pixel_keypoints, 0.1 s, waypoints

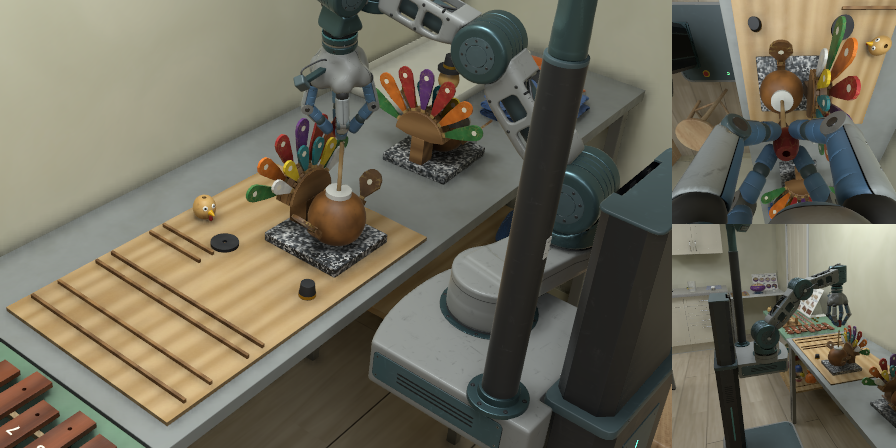R 7 -174 1760, 1 75 66, -8 -65 75, 24, tips 0 -18 157, 21 0 156, 0 25 157, -22 0 157. Base. Camera 1114, 6 -83 -56

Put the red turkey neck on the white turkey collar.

R505268505506362507505347501t500510495i486501493m501481491r518501491 B500500500
